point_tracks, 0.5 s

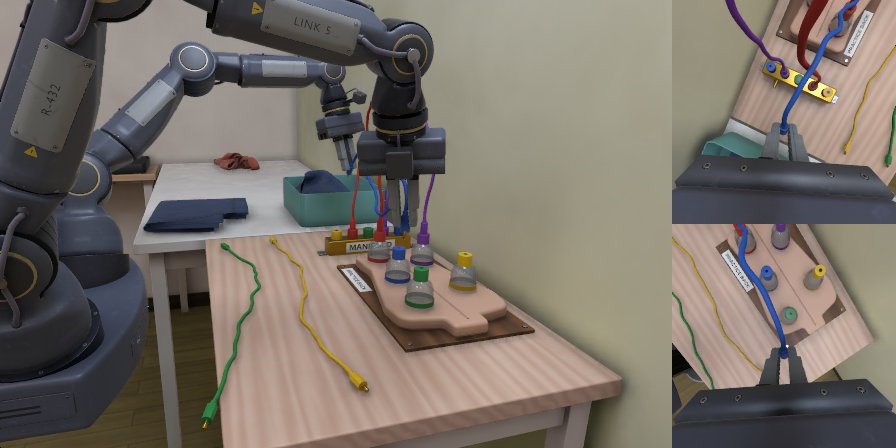R 97 -10 665, 11 87 48, 97 0 -22, 11. L 31 -145 1160, 22 97 12, -80 25 -54, 11. Base. Camera 363, 1 -96 -27
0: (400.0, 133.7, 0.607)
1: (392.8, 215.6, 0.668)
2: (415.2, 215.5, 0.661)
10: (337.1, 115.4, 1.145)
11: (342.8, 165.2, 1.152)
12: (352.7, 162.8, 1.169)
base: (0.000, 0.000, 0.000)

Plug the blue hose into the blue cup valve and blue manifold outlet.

0: (398.0, 144.0, 0.649)
1: (398.1, 204.7, 0.738)
2: (410.9, 205.3, 0.733)
10: (351.7, 129.2, 1.170)
11: (368.4, 173.2, 1.148)
12: (374.1, 171.9, 1.161)
